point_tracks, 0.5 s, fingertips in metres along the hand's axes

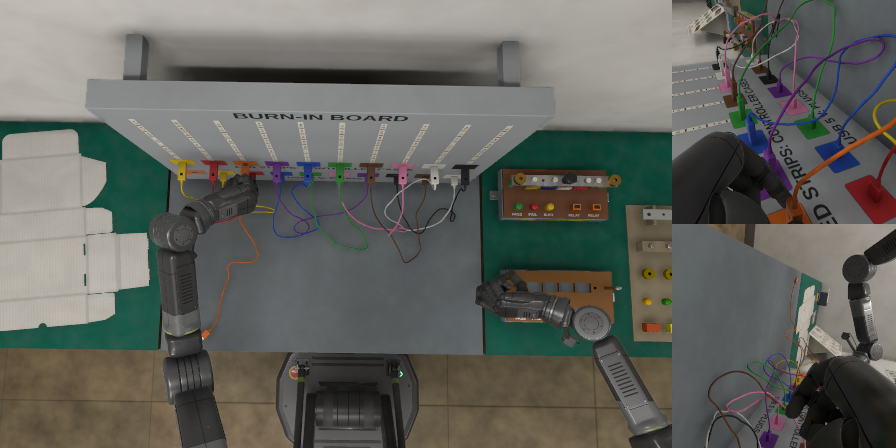R 347 121 1108, -34 -66 67, -91 41 -6, 16, tips 17 25 106, 17 69 108, 7 44 74, -10 40 66, -21 39 60. L -208 -100 1109, 3 -71 70, -99 -12 -9, 4, tips 16 -34 124, 15 -61 125, 7 -45 62, -10 -43 56, -22 -42 51. Base. Camera 1275, 1 -13 -99
0: (520.9, 318.7, 1.027)
1: (496.5, 273.3, 1.109)
2: (482.0, 280.0, 1.107)
3 thumb: (0.017, 0.025, 0.106)
4 index: (0.017, 0.069, 0.108)
5 middle: (0.007, 0.044, 0.074)
6 ring: (-0.010, 0.040, 0.066)
7 little: (-0.021, 0.039, 0.060)
10: (233.5, 215.9, 1.025)
11: (237.3, 177.9, 1.108)
12: (247.9, 179.3, 1.110)
13 thumb: (0.016, -0.034, 0.124)
14 index: (0.015, -0.061, 0.125)
15 middle: (0.007, -0.045, 0.062)
16 ring: (-0.010, -0.043, 0.056)
17 little: (-0.022, -0.042, 0.051)
base: (0.000, 0.000, 0.000)

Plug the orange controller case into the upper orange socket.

0: (520.8, 318.4, 1.028)
1: (496.4, 273.0, 1.110)
2: (481.9, 279.8, 1.108)
6 ring: (-0.010, 0.040, 0.065)
7 little: (-0.021, 0.039, 0.061)
10: (233.2, 214.3, 1.025)
11: (237.9, 176.3, 1.108)
12: (246.9, 177.5, 1.110)
13 thumb: (0.018, -0.066, 0.109)
14 index: (0.022, -0.029, 0.109)
17 little: (-0.022, -0.042, 0.050)
